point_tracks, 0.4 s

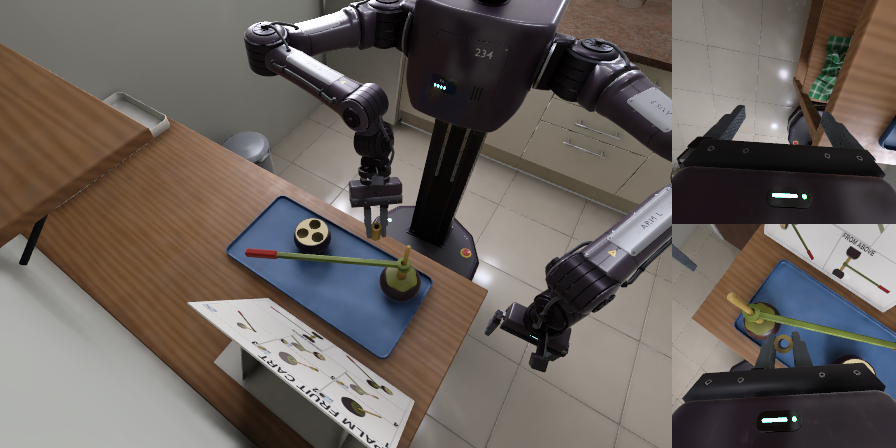R 92 17 852, 7 90 42, -100 9 -3, 22. L 395 260 808, 3 58 82, -86 -40 31, 110. Base. Camera 881, -3 -58 -82
0: (373.9, 180.8, 0.801)
1: (384.1, 229.7, 0.852)
2: (366.2, 231.3, 0.851)
10: (539.0, 322.8, 0.710)
11: (486.3, 327.9, 0.829)
12: (546.8, 357.6, 0.788)
base: (0.000, 0.000, 0.000)

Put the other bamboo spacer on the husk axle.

0: (402.2, 168.8, 0.753)
1: (406.3, 221.8, 0.804)
2: (397.2, 222.6, 0.803)
10: (539.2, 322.8, 0.710)
11: (486.4, 327.8, 0.829)
12: (546.9, 357.5, 0.788)
